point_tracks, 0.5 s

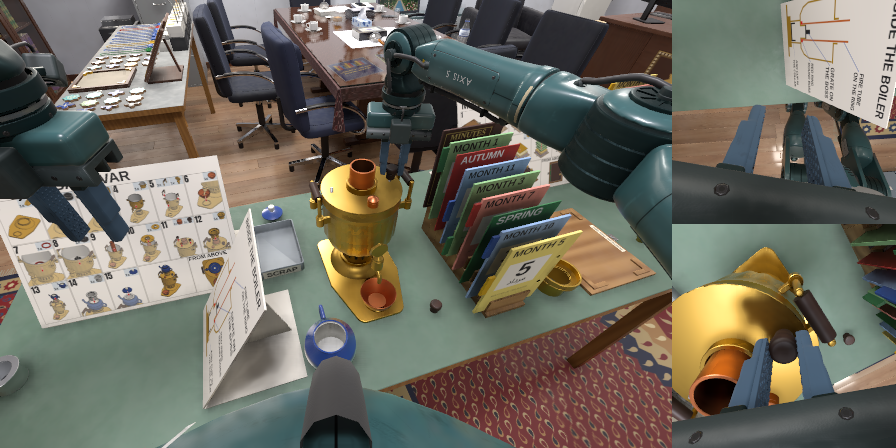R 110 -111 600, 0 71 71, 100 6 -6, 22. L -258 4 327, 0 71 71, 100 0 0, 33. Base. Head 0 45. Camera 611, 0 -71 -70
0: (400.0, 107.1, 0.515)
1: (380.1, 166.0, 0.601)
2: (401.7, 167.1, 0.599)
10: (9.9, 121.4, 0.242)
11: (119.4, 226.9, 0.327)
12: (69.7, 226.7, 0.327)
base: (0.000, 0.000, 0.000)
head: (0.000, 0.780)

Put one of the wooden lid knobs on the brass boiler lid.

0: (399.5, 109.5, 0.518)
1: (385.5, 167.8, 0.605)
2: (395.6, 168.9, 0.602)
10: (10.1, 121.6, 0.242)
11: (119.5, 227.0, 0.327)
12: (69.9, 226.9, 0.327)
head: (0.003, 0.780)
